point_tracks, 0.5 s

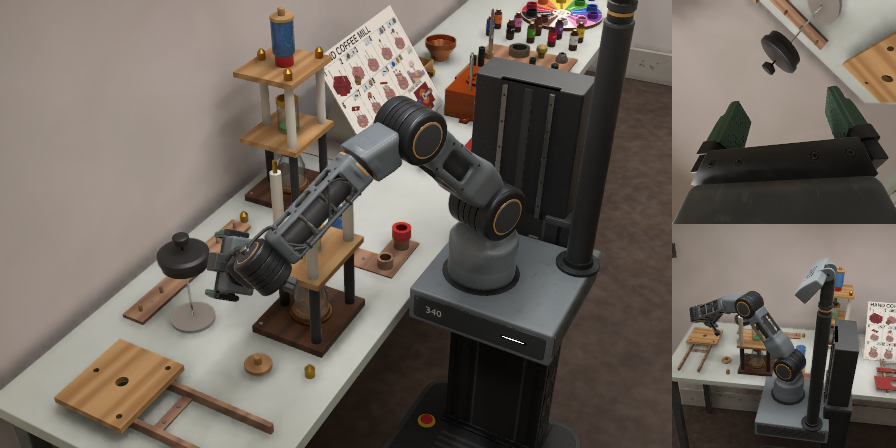R -206 74 1522, -47 2 88, -15 98 -10, 94. Base. Camera 2006, -3 -82 -57
0: (246.1, 265.3, 1.416)
1: (226.0, 232.8, 1.528)
2: (215.8, 295.0, 1.516)
base: (0.000, 0.000, 0.000)

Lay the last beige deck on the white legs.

0: (229.7, 315.3, 1.429)
1: (191.3, 274.0, 1.513)
2: (194.8, 335.7, 1.527)
